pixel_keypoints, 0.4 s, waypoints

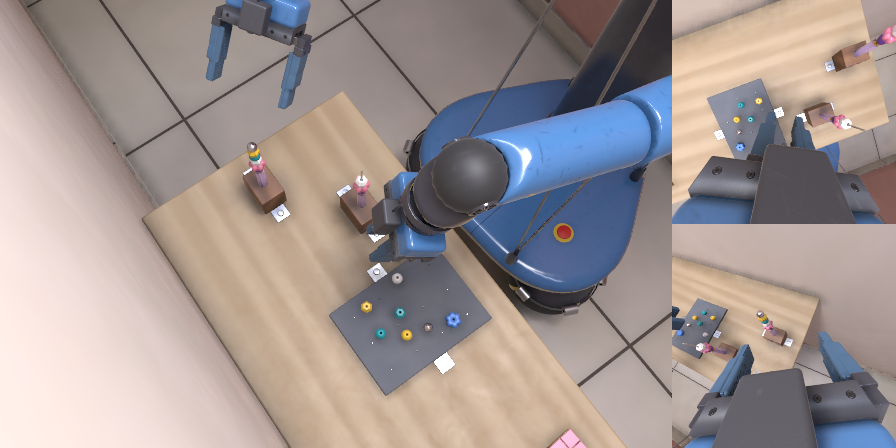R -112 -185 914, -27 83 50, -92 -38 14, 94. L 58 23 894, -34 32 88, -8 -95 31, 26. Base. Camera 1002, -2 -31 -95

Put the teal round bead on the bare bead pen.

R434154500 L580619565538623557542673557 B500500500
